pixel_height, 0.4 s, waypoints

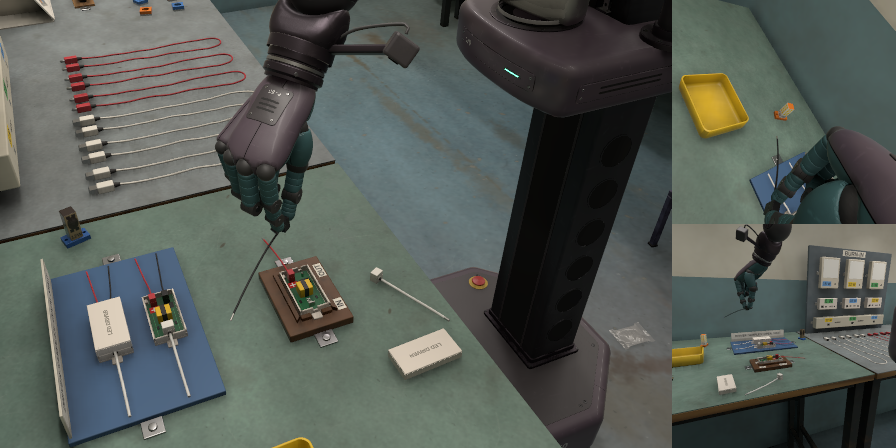R -57 416 531, 1 100 1, -53 1 -84, 1, tips 14 34 125, 16 55 126, 6 44 69, -10 41 61, -22 40 55. Base. Camera 615, 0 63 78, 100 0 0

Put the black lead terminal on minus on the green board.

R284194203500579501499t501506498i501493498m500500500r500500500l500500500 B500500500
